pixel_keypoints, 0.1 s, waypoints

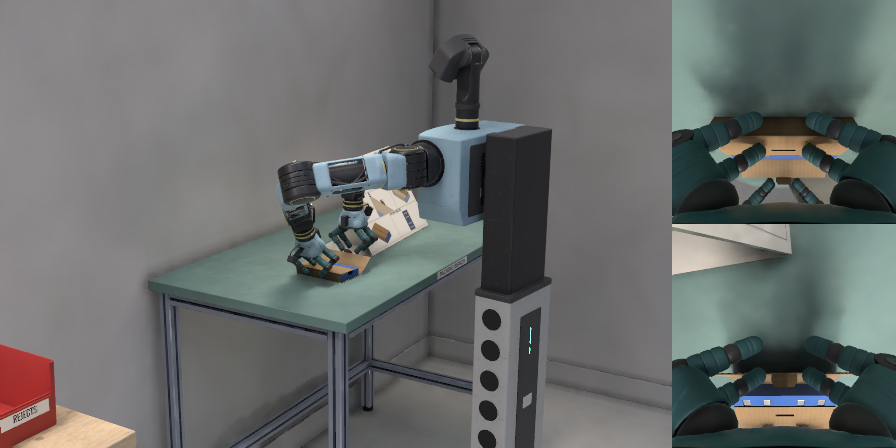R 50 86 2808, 0 97 25, 81 15 -57, 36, tips 19 -26 111, 19 26 110, -19 26 111, -19 -26 111. L -48 138 2683, 26 79 56, -80 -15 57, 37, tips 19 27 111, 19 -27 111, -19 -26 110, -19 26 111. Base. Camera 1684, -1 -97 -25

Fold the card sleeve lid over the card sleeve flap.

R514481498505537499523543497t500499500i500500500m500500500r500499501 L471529502474575501490581501t500499500i500499501m500487509r500509505 B499500500
